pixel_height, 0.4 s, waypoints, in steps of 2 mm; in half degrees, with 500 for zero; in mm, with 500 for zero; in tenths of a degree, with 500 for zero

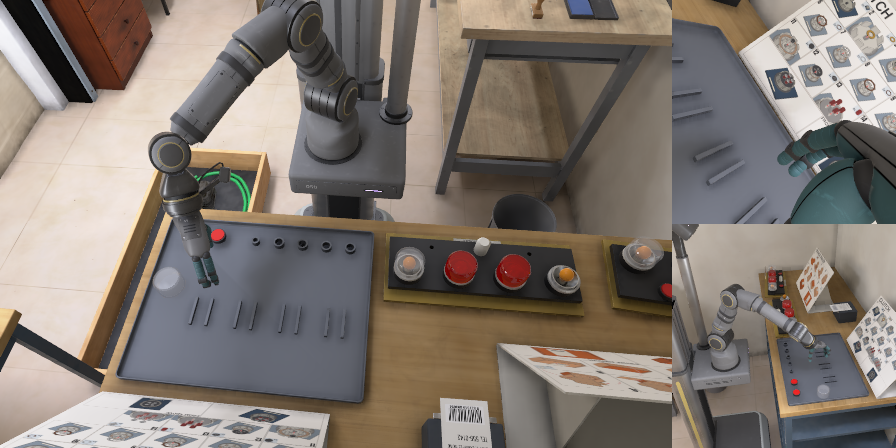R -252 734 403, 1 100 0, 20 0 -98, 69, tips 13 -1 105, 20 80 105, 5 80 105. Base. Camera 1735, -2 83 55, 100 3 0

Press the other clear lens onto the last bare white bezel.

R159264487500503500501t500500500i500500500m500500500 B500500500
